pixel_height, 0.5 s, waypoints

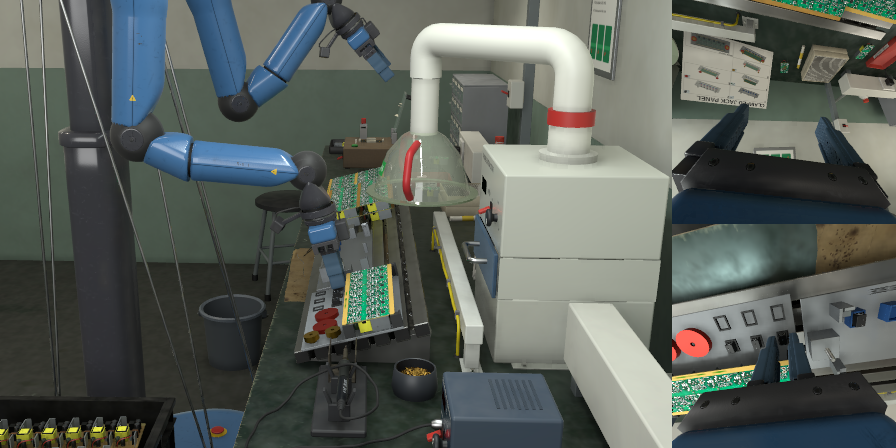R 5 537 1459, 26 96 -2, 4 1 100, 17. L 122 180 1979, 65 75 14, -2 -16 99, 94. Base. Camera 608, 0 28 96, 100 0 0

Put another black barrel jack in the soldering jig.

R337280068500500500490 B500500500
